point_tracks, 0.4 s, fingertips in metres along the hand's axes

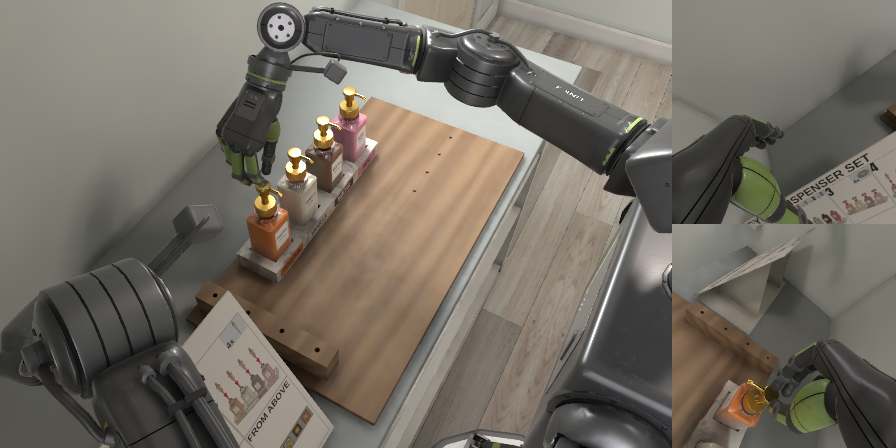R -117 -79 961, 0 63 78, -51 67 -54, 9, tips 15 34 124, 24 58 125, 6 58 125, -10 40 66, -21 39 60. L -212 129 550, 1 62 78, 86 39 -32, 96, tips 15 12 123, 21 -106 124, 4 -106 125, -13 -107 122, -28 -104 102. Base. Camera 920, -1 -63 -78
0: (251.3, 112.7, 0.868)
1: (265.0, 166.4, 0.969)
2: (254.4, 177.9, 0.954)
3 thumb: (0.015, 0.034, 0.124)
4 index: (0.024, 0.058, 0.125)
5 middle: (0.006, 0.058, 0.125)
6 ring: (-0.010, 0.040, 0.066)
7 little: (-0.021, 0.039, 0.060)
10: (45.8, 297.0, 0.457)
11: (146.2, 400.1, 0.532)
12: (49.8, 339.2, 0.569)
13 thumb: (0.015, 0.012, 0.123)
14 index: (0.021, -0.106, 0.124)
15 middle: (0.004, -0.106, 0.125)
16 ring: (-0.013, -0.107, 0.122)
17 little: (-0.028, -0.104, 0.102)
base: (0.000, 0.000, 0.000)

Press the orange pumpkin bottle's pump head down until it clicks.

0: (251.0, 113.5, 0.869)
1: (263.1, 168.7, 0.968)
2: (255.7, 176.8, 0.957)
3 thumb: (0.015, 0.041, 0.124)
4 index: (0.024, 0.050, 0.125)
5 middle: (0.006, 0.050, 0.125)
7 little: (-0.021, 0.040, 0.060)
10: (45.5, 297.3, 0.457)
11: (146.0, 400.2, 0.532)
12: (49.6, 339.3, 0.569)
